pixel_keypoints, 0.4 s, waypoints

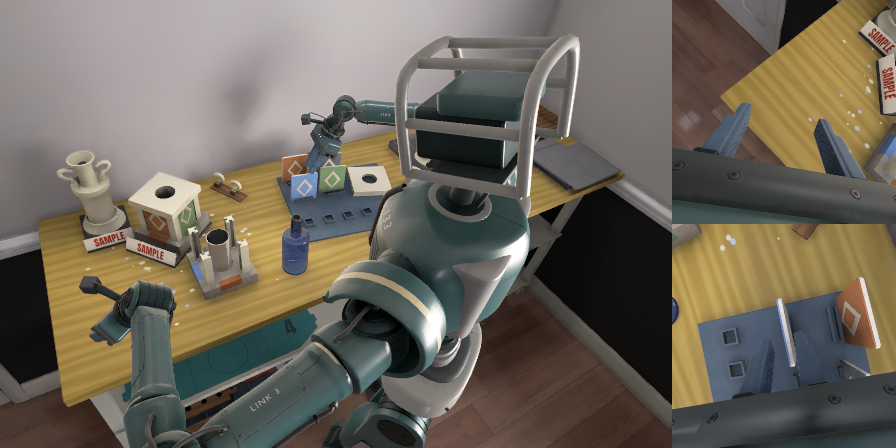R -77 -174 1345, -49 71 50, -34 -69 64, 23. L -441 190 875, -65 30 70, 44 -61 66, 70. Base. Camera 968, 9 -71 -70

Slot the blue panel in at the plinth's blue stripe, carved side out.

R490380519474432518470419518 L297627500
